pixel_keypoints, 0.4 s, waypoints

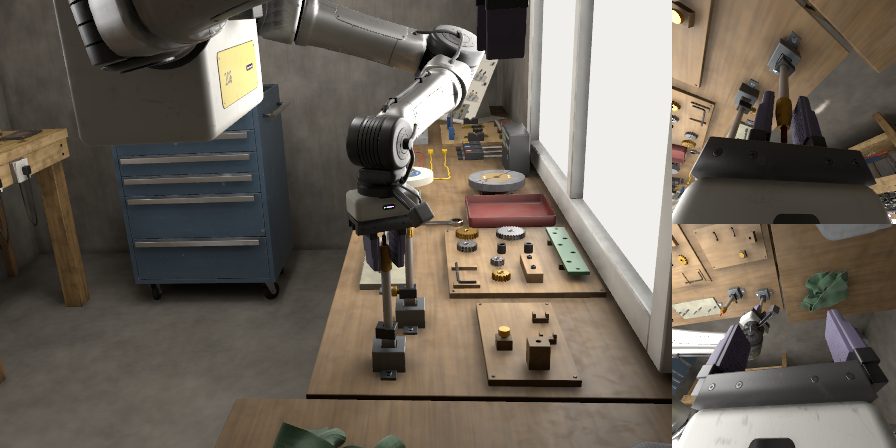R 182 -201 746, 7 94 33, -10 33 -94, 94. L 72 49 988, 7 94 33, -96 15 -24, 25. Camera 555, -7 -94 -33

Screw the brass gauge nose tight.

R662100500 L543432500541557486553541513
